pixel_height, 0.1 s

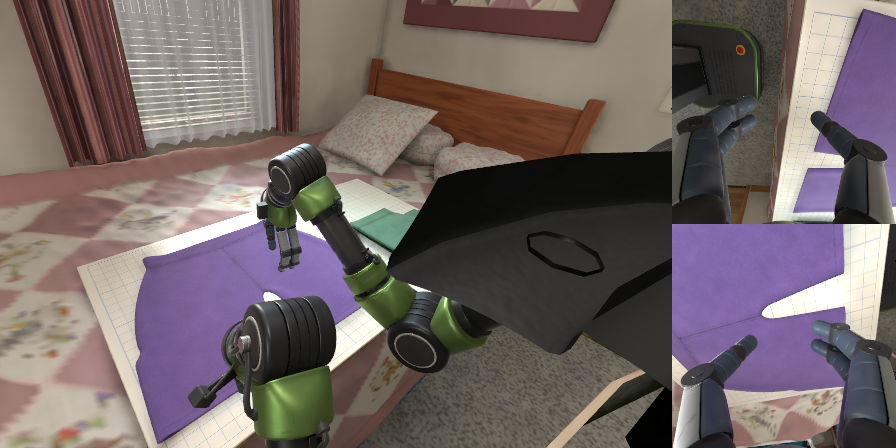R -84 441 567, -1 100 0, 53 0 -85, 59, tips 0 -39 145, 12 38 146, -12 38 147. L -72 491 266, 0 100 1, -70 -1 72, 60, tips 0 39 145, 12 -38 147, -12 -38 147. Base. Camera 614, 5 53 85, 100 -9 0

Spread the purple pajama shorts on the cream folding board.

R276254171500500500501t500500500i500500500m500500500 L253404121500500500499t500500500i500500500m500500500 B508508500
